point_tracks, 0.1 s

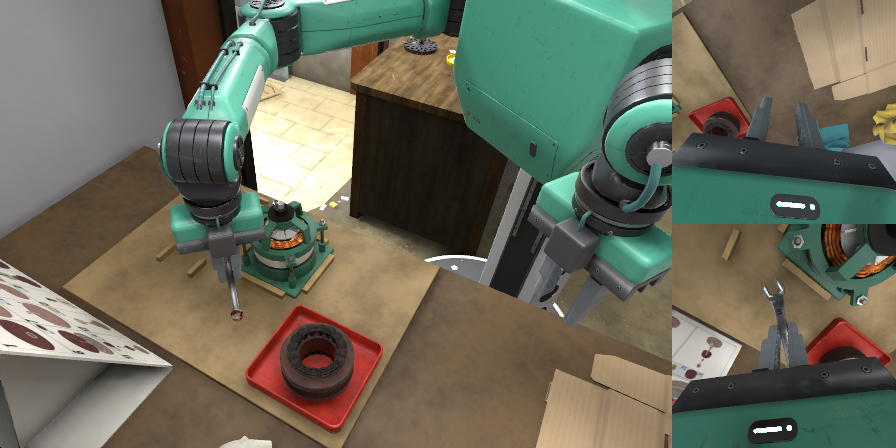R -153 67 675, -2 72 70, 96 -18 21, 10. L 231 76 482, -1 72 70, 46 62 -63, 30. Base. Camera 1446, 2 -72 -69
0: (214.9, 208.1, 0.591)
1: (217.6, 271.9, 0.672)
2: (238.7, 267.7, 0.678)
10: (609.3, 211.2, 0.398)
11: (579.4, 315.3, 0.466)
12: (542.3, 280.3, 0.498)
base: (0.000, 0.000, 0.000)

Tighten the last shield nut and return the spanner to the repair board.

0: (187.7, 201.8, 0.615)
1: (197.1, 264.4, 0.696)
2: (210.3, 259.7, 0.703)
10: (609.8, 211.5, 0.399)
11: (579.8, 315.6, 0.466)
12: (542.6, 280.5, 0.498)
